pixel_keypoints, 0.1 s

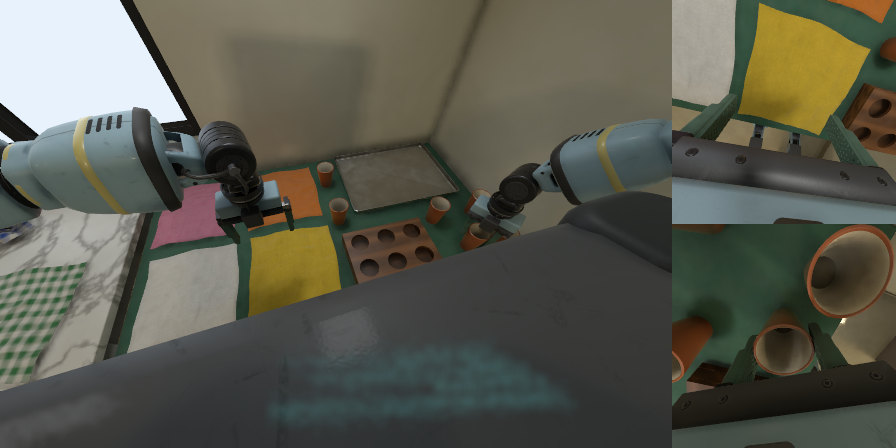R 408 35 652, 0 59 81, 73 55 -40, 59. L -161 16 503, 0 58 81, 96 -24 17, 110. Base. Camera 608, 0 -58 -81

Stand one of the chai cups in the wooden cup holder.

R664474490628504489651525494
